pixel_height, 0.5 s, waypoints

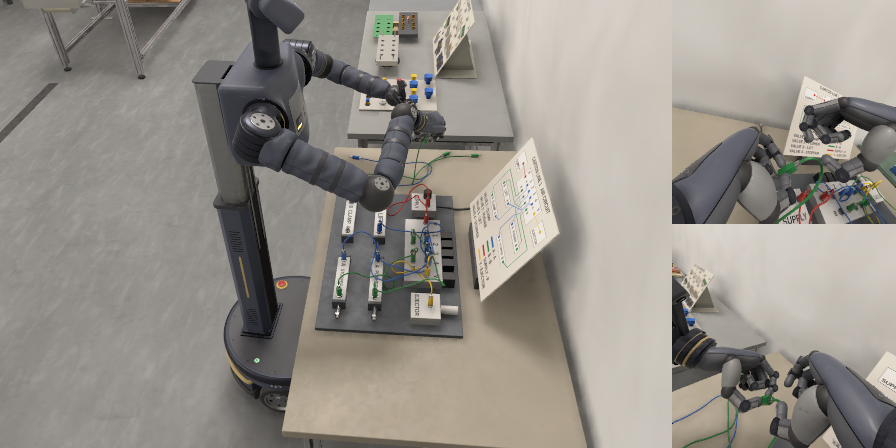R 255 1002 1560, 4 91 41, 90 -21 38, 11, tips 17 28 106, 17 65 108, 6 43 74, -10 40 66, -21 39 60. L 253 1048 1580, -8 43 -90, -100 -1 8, 2, tips 18 -34 106, 18 -57 108, 7 -44 64, -10 -43 57, -22 -42 52. Base. Camera 1250, -3 66 75, 100 4 0

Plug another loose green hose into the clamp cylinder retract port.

R427137227518499501496t500504500i500496500m500500500r500500500l500500500 L426142202500500500498t500497498i501504498m500500500r500500500l500500500 B500500500
